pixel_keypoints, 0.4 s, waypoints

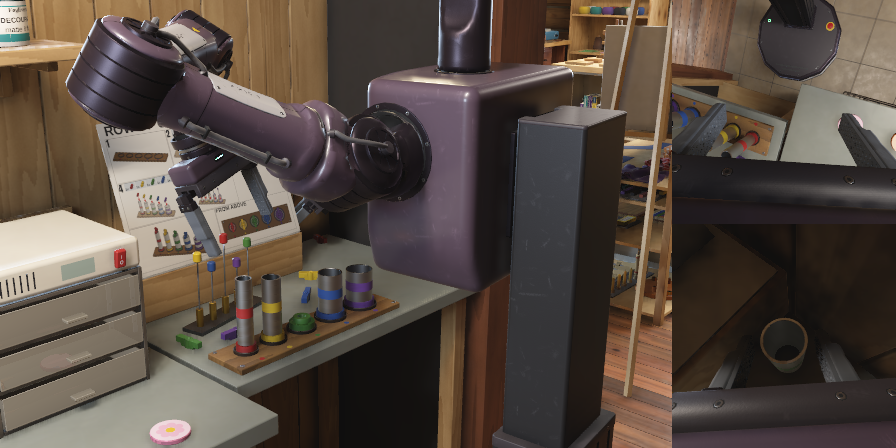R -110 0 1981, -69 70 20, -1 -29 96, 58. L -138 4 1203, 38 87 32, -54 49 -69, 110. Base. Camera 654, -1 -96 -29

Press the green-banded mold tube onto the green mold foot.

R487445500453502510453495491 L367390500 B500500500
